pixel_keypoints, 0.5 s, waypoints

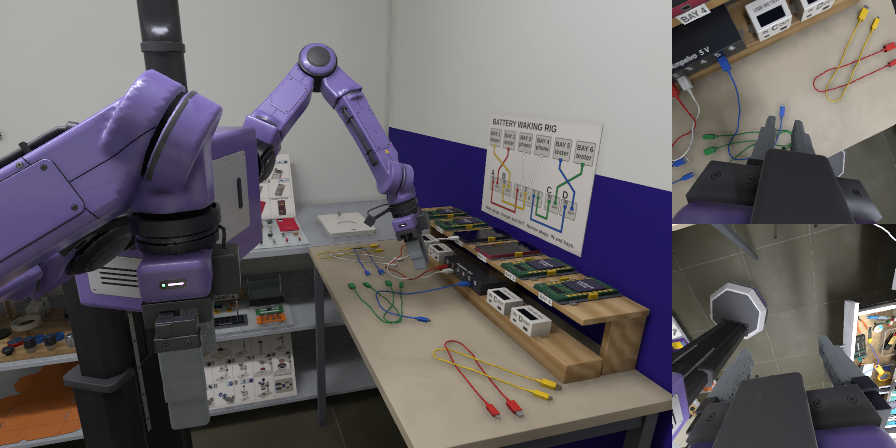R -126 132 390, 1 95 30, 21 29 -93, 94. L 204 90 1039, 33 93 15, -38 28 -88, 25. Base. Camera 556, -1 -95 -30

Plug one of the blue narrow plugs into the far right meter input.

R344530500 L568569534581641537583628536 B500500500
